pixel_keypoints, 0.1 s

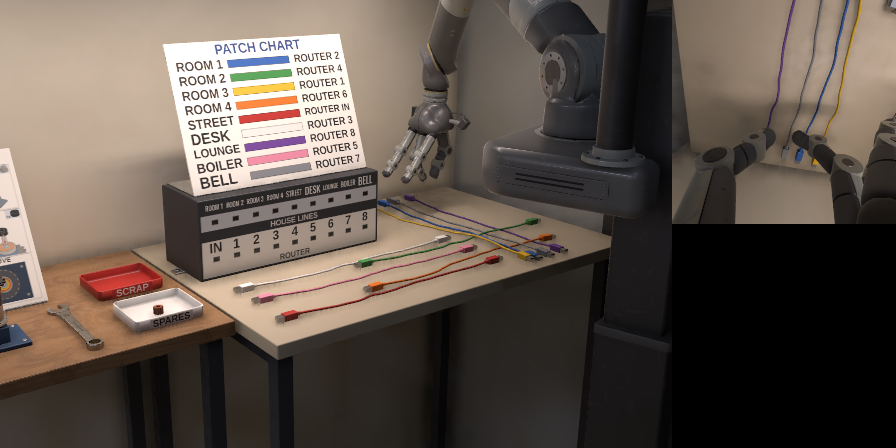R 230 -132 2128, -5 94 34, -71 21 -67, 21, tips 0 -23 176, 30 122 159, 0 21 178, -30 122 159. Base. Camera 604, 0 -96 -29

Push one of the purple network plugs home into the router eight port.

R588354522589421524578426521t500500500i500503497m500500500r500503497 B500500500
